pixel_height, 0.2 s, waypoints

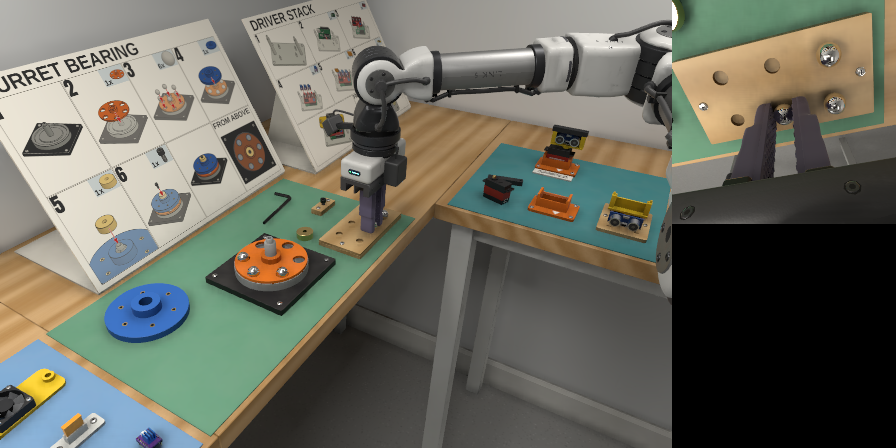R 54 428 687, 0 100 1, 53 0 85, 14. Base. Camera 453, 0 53 85, 100 0 0

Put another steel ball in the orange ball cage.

R371215034500500500486 B500500500
